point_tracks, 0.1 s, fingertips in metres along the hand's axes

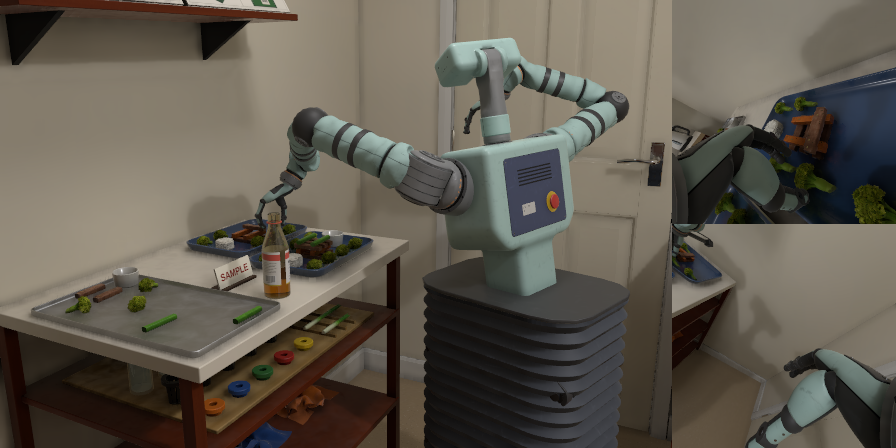R 428 -274 1971, 2 97 24, -67 -17 72, 81, tips 13 -10 103, 18 89 104, 3 90 105. L -176 -2 1844, 2 97 25, 90 -12 42, 43, tips 12 -12 104, 20 -67 106, 6 -67 105. Base. Camera 508, -2 -97 -25
0: (480.3, 89.5, 1.942)
1: (493.4, 131.8, 1.935)
2: (465.3, 129.6, 2.007)
3 thumb: (0.013, -0.010, 0.103)
4 index: (0.018, 0.089, 0.104)
5 middle: (0.003, 0.090, 0.105)
10: (269.9, 179.6, 1.814)
11: (282.3, 220.8, 1.857)
12: (261.0, 223.6, 1.831)
13 thumb: (0.012, -0.012, 0.104)
14 index: (0.020, -0.067, 0.106)
15 middle: (0.006, -0.067, 0.105)
base: (0.000, 0.000, 0.000)

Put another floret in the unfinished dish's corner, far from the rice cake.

0: (480.4, 89.5, 1.942)
1: (493.5, 131.8, 1.935)
2: (465.3, 129.6, 2.007)
10: (269.6, 169.9, 1.808)
11: (282.0, 211.5, 1.851)
12: (260.7, 214.1, 1.825)
13 thumb: (0.012, -0.011, 0.104)
